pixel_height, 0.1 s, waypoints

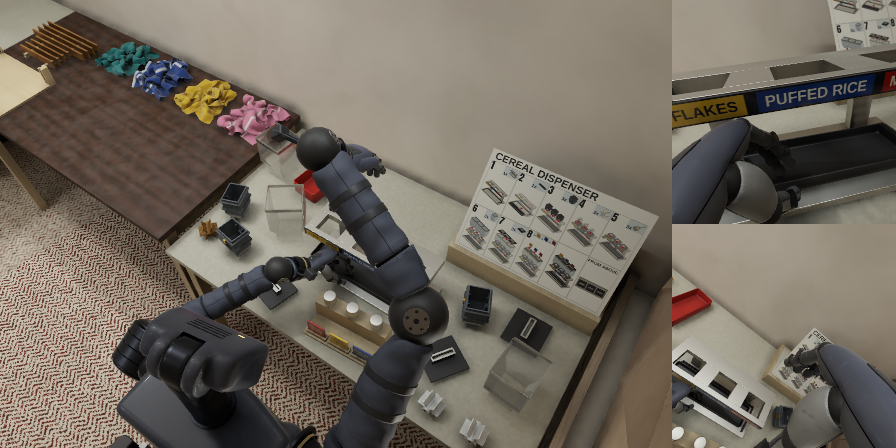R -11 789 724, 0 100 0, 57 0 82, 96, tips 15 -12 123, 21 106 124, 4 106 125, -13 107 122, -28 104 102. L -35 1274 824, 58 81 -11, -49 24 -84, 19, tips 15 -30 124, 23 -64 125, 6 -63 125, -10 -42 62, -22 -40 56. Base. Camera 1337, -4 78 62, 100 5 0

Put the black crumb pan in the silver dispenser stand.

R349185549501499499500t500500500i500500500r500500500 L343276066499500500501t500500500i500500500m501499500r500500501l501500501 B500500501
